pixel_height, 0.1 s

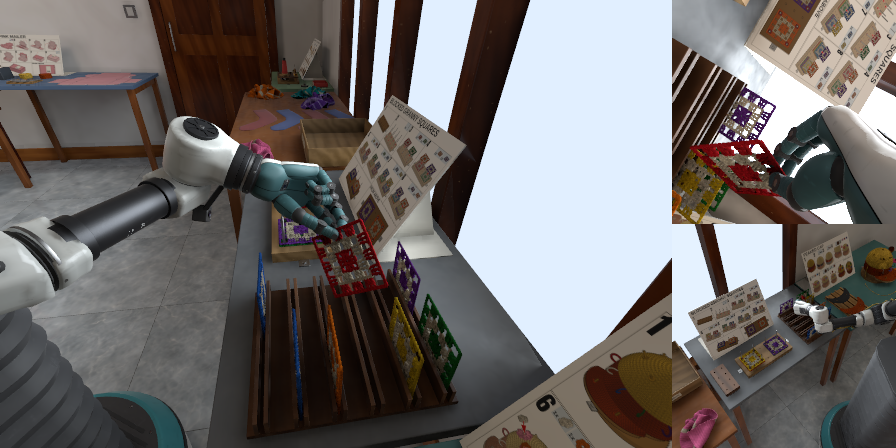R 4 268 384, 73 38 -56, 52 22 83, 1, tips 15 38 124, 23 55 125, 6 54 125, -10 41 57, -22 41 51. Base. Camera 445, 2 56 83, 100 -3 0

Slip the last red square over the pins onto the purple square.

R320214179473473495499t501514495i499494498m500494497r500500500l501500500 B500500500
